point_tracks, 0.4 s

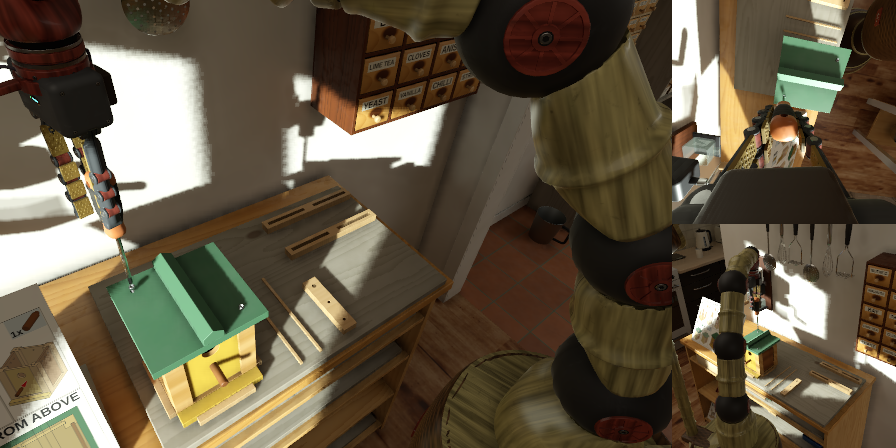R -293 -23 539, -10 74 67, 78 48 -41, 30. Base. Camera 739, 10 -73 -67
0: (69.9, 117.3, 0.460)
1: (88.2, 195.2, 0.550)
2: (110.7, 213.7, 0.529)
base: (0.000, 0.000, 0.000)

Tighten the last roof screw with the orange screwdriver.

0: (72.2, 117.0, 0.459)
1: (93.5, 204.7, 0.537)
2: (111.0, 203.7, 0.541)
